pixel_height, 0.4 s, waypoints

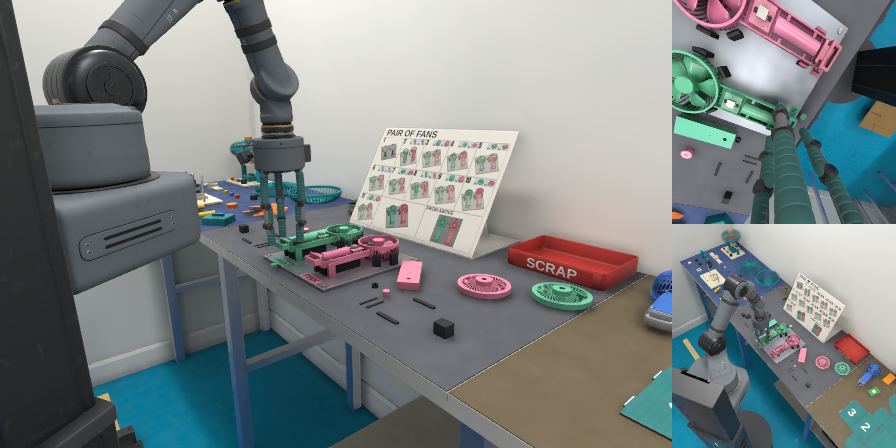R -115 256 863, 0 100 0, 25 0 -97, 51. Base. Camera 319, -1 26 96, 100 3 0

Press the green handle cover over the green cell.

R287221083499511500521 B500500500
